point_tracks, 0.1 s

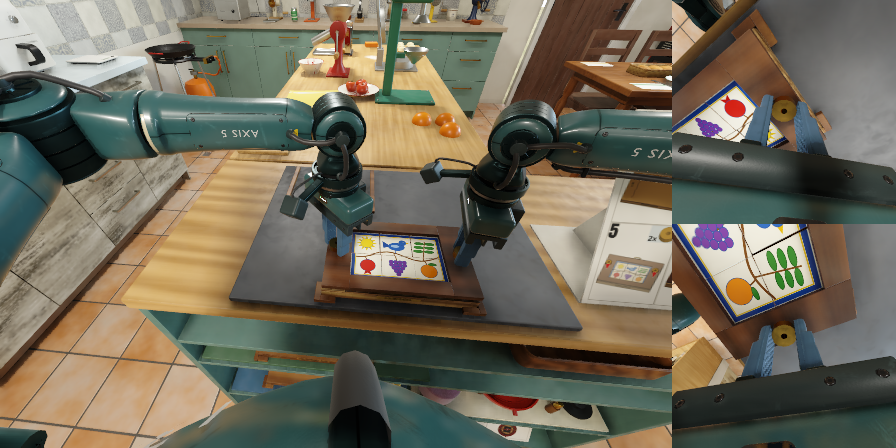R 214 47 448, 0 72 69, 26 -67 70, 25. L 1 32 463, 0 73 69, -60 -55 58, 26. Base. Camera 404, 0 -73 -69
0: (489.5, 194.2, 0.365)
1: (462.1, 260.9, 0.433)
2: (460.1, 241.4, 0.464)
10: (335.9, 184.6, 0.380)
11: (328.0, 233.9, 0.476)
12: (343.9, 249.3, 0.449)
base: (0.000, 0.000, 0.000)

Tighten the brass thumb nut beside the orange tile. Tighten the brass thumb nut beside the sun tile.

0: (489.5, 194.2, 0.365)
1: (462.0, 259.6, 0.435)
2: (460.2, 242.7, 0.462)
10: (335.9, 184.5, 0.380)
11: (329.6, 235.4, 0.473)
12: (342.1, 247.5, 0.452)
